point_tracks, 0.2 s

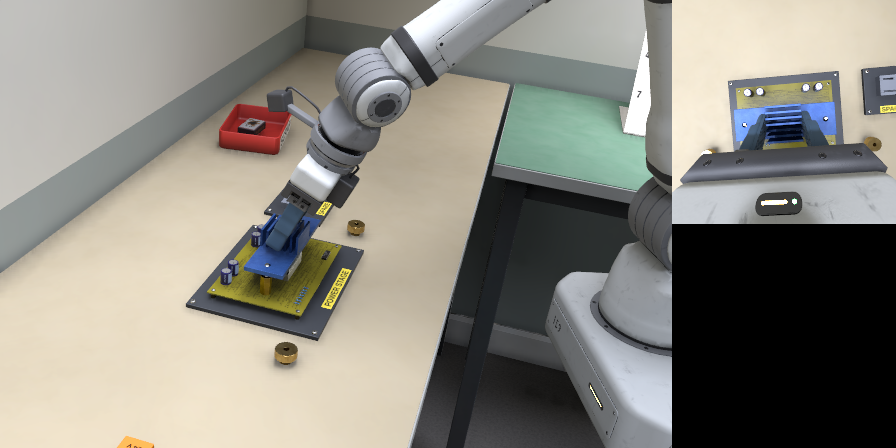R -65 7 948, -48 71 52, 28 -44 86, 48. Base. Camera 540, 9 -87 -48
0: (328.2, 156.9, 0.886)
1: (274.7, 240.4, 0.919)
2: (292.5, 216.8, 0.977)
base: (0.000, 0.000, 0.000)

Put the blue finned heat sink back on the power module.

0: (327.4, 162.4, 0.889)
1: (275.7, 243.6, 0.927)
2: (290.8, 223.3, 0.976)
